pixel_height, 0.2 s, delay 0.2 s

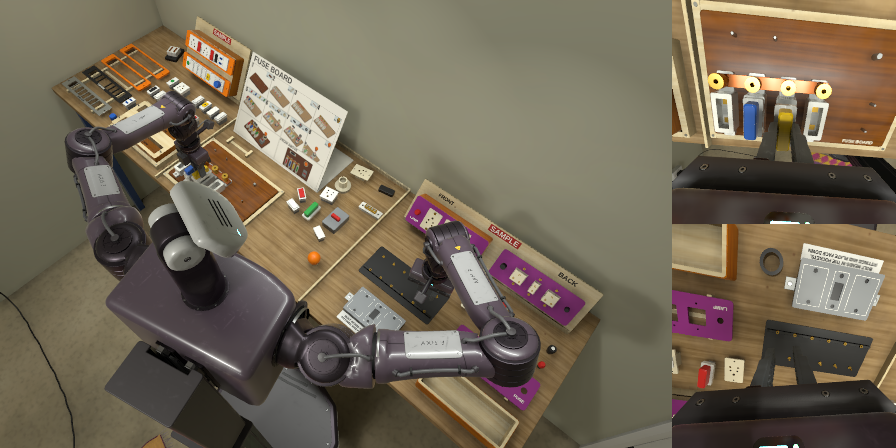R 244 1139 501, 0 100 0, -89 0 45, 24. L -438 1183 949, 0 100 1, 75 1 -67, 17. Base. Camera 1270, 0 85 53, 100 0 0

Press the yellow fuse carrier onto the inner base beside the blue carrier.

R425292131 L200172079500500500483 B500500500
